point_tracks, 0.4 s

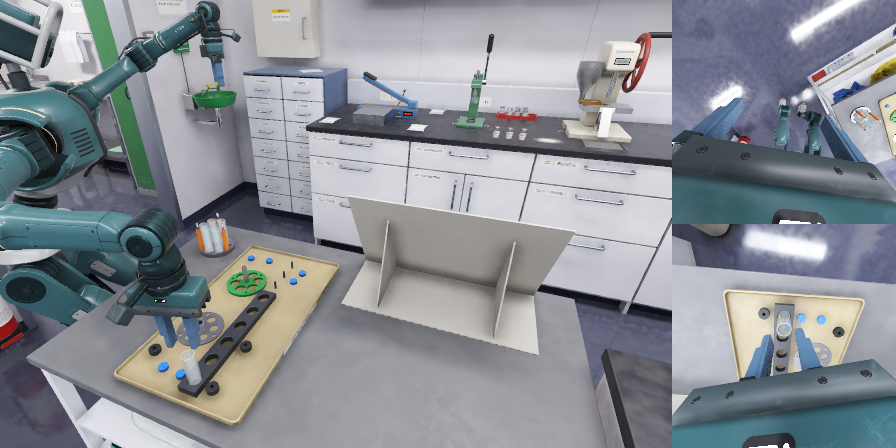R -260 196 627, 2 87 49, -100 -3 8, 31. L -412 -505 1300, 2 87 49, 38 45 -81, 110. Base. Camera 592, -2 -87 -49
0: (164.8, 282.5, 0.568)
1: (196.4, 339.2, 0.625)
2: (167.3, 337.7, 0.629)
10: (211.9, 41.5, 1.241)
11: (220.4, 82.0, 1.247)
12: (215.8, 77.1, 1.352)
base: (0.000, 0.000, 0.000)

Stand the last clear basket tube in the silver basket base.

0: (168.3, 293.0, 0.579)
1: (199.1, 347.8, 0.636)
2: (170.6, 346.2, 0.640)
10: (211.9, 41.6, 1.241)
11: (220.5, 82.0, 1.247)
12: (215.8, 77.1, 1.352)
